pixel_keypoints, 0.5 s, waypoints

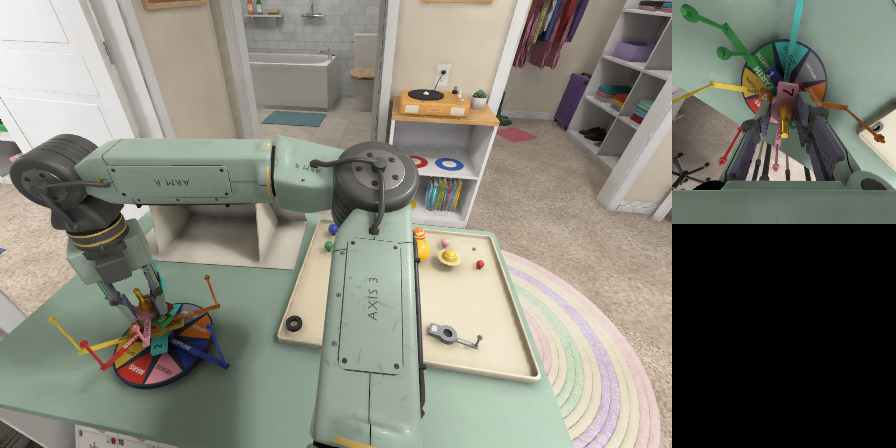R -318 133 512, 0 79 61, 85 -32 42, 32. Base. Camera 532, 0 -79 -61

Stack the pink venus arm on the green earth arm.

R277538500287630495328606505 B500500500
